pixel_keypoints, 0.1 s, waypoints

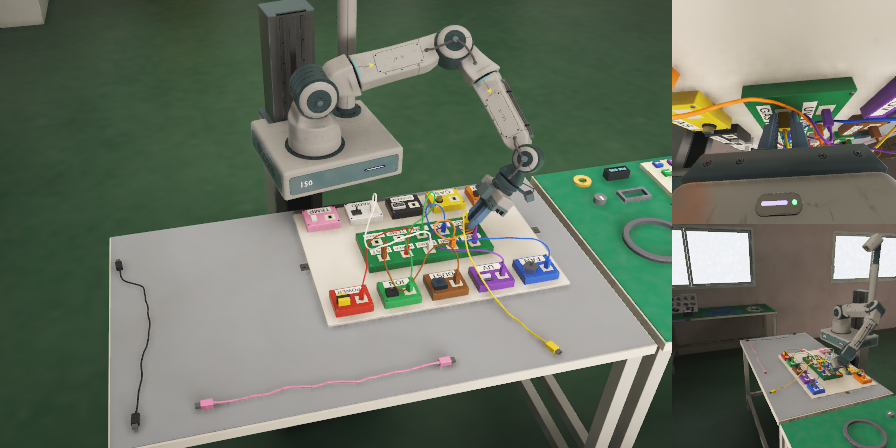R 357 -7 1933, -59 71 37, 24 60 -76, 15. Base. Camera 1241, 0 -79 -62

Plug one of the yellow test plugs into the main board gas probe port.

R662446500629487503636503497 B499500500
